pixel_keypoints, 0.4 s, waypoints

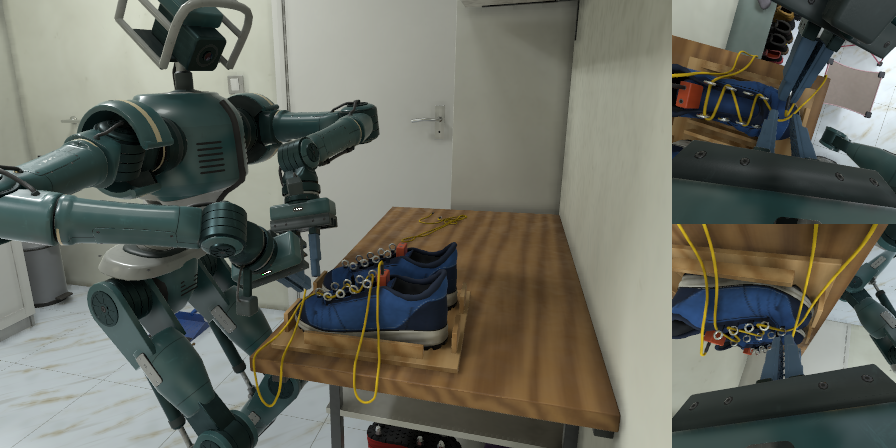R -58 99 864, 46 44 77, -88 35 32, 4. L -49 82 903, 9 98 -18, -95 14 28, 18. Base. Camera 435, -3 -96 -27

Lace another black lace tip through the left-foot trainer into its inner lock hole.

R420575483469591494460598492 L464469489458572494481568493 B500500500
